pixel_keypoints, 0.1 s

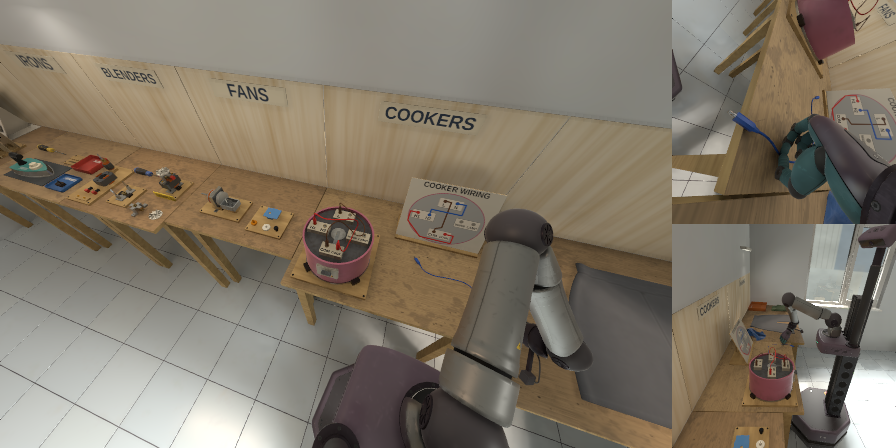R 491 326 751, 23 34 91, -79 -48 38, 0, tips 18 40 107, 20 52 108, 6 45 63, -10 42 57, -22 41 51. Base. Camera 795, 0 -62 -78

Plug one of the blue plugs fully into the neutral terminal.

R659647501t500506497i500495497m500500500r500500500l501500501 B500500500
